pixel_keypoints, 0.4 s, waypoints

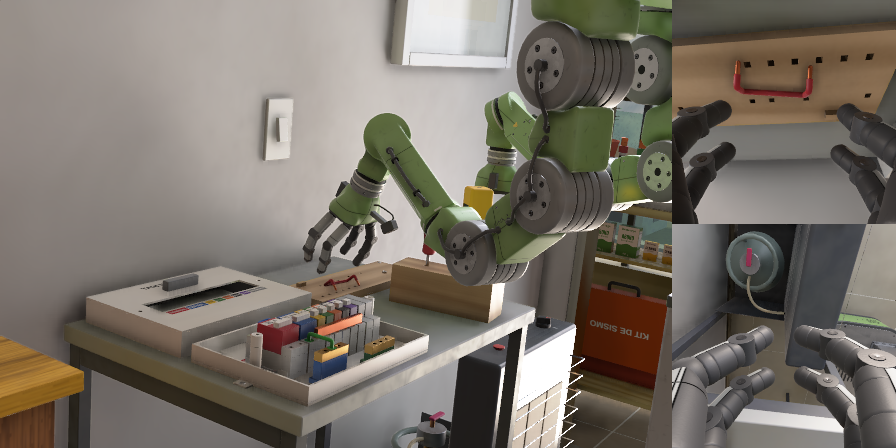R 330 21 1909, -8 98 21, 90 16 -42, 14, tips 19 -15 146, 18 15 147, -18 15 147, -18 -16 147. L -3 61 1656, -36 82 45, -67 11 -73, 78, tips 18 47 147, 18 -47 147, -18 -47 147, -18 47 147. Base. Camera 1313, 8 -98 -21

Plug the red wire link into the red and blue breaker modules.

R661430500648511499662515501t500500500i500499500m500500500r500500500 L503458526479559506519550507t500501500i500500500m500500500r500500500 B500500500
